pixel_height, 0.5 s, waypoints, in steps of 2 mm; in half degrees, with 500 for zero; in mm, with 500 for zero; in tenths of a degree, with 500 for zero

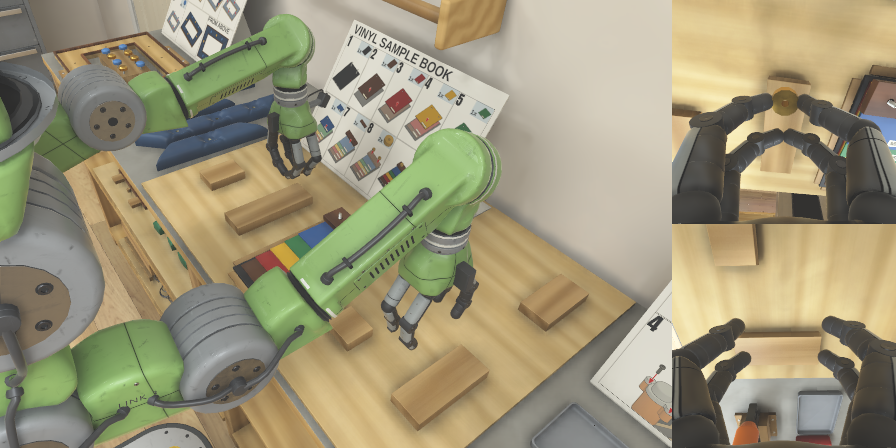R 137 563 445, 0 100 0, 80 0 60, 71, tips 18 -43 147, 18 43 147, -18 43 146, -18 -43 146. L -71 580 819, 0 100 0, 68 0 -73, 20, tips 18 18 146, 18 -17 146, -18 -7 142, -18 7 142. Base. Camera 1447, 1 66 75, 100 -2 0

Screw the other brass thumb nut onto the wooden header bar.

R425316442500500500501t500500500i500501500m500500500r500500500 L319204430500502499485t500490497i500512496m500501500r500499500 B500500500
